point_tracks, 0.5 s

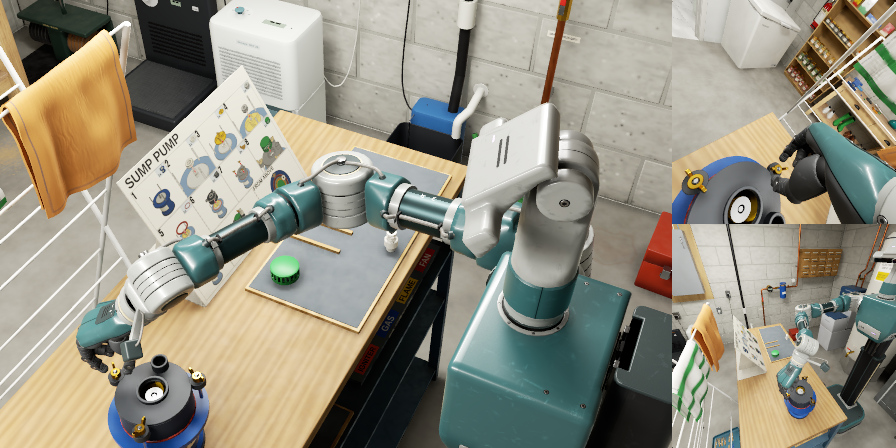R -342 220 1227, 2 71 71, -100 -5 8, 11, tips 15 28 125, 15 65 126, 6 43 74, -10 40 66, -21 39 59. Base. Camera 1194, -1 -72 -70
0: (95.1, 317.5, 1.142)
1: (123.0, 366.4, 1.226)
2: (103.6, 365.2, 1.228)
3: (0.015, 0.028, 0.125)
4: (0.015, 0.065, 0.126)
5: (0.006, 0.043, 0.074)
6: (-0.010, 0.040, 0.066)
7: (-0.021, 0.039, 0.059)
base: (0.000, 0.000, 0.000)

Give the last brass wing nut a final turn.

0: (105.7, 338.5, 1.110)
1: (131.0, 380.7, 1.202)
2: (115.0, 394.0, 1.186)
6: (-0.010, 0.041, 0.065)
